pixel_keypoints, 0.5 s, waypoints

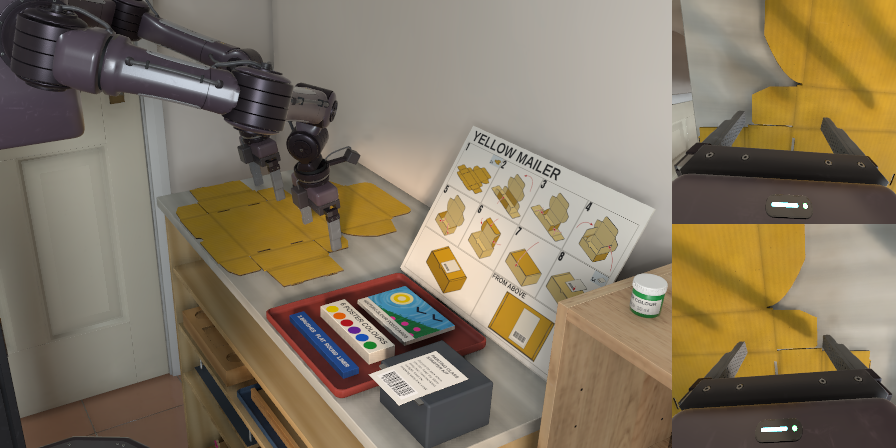R -30 13 1625, 11 82 56, 50 44 -75, 110. L -153 -84 1825, 18 88 45, 48 32 -82, 110. Base. Camera 748, 0 -90 -44

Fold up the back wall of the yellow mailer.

R460440506454494506484537507 L408380502431465502409440502 B500500500
